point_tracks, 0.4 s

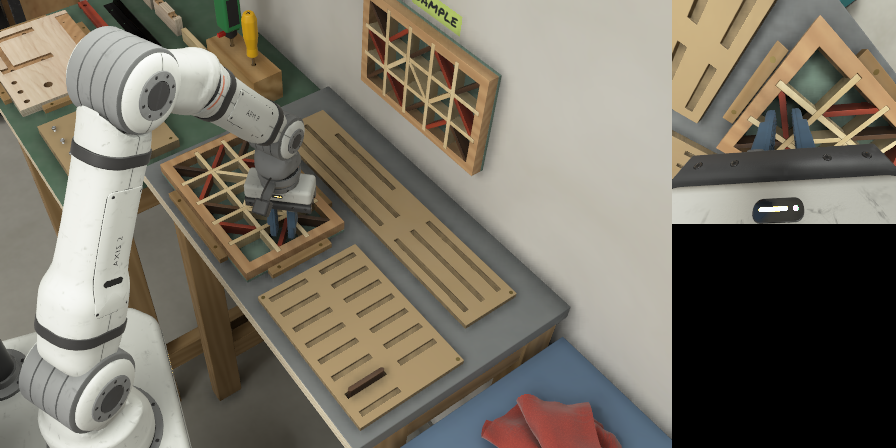R -92 8 1361, 0 66 75, -99 -13 11, 20. Camera 1049, 0 -66 -75
0: (278.8, 179.1, 1.272)
1: (293.5, 229.3, 1.359)
2: (271.1, 226.3, 1.364)

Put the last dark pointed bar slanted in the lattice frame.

0: (286.6, 181.4, 1.229)
1: (300.9, 234.3, 1.314)
2: (278.7, 228.8, 1.322)
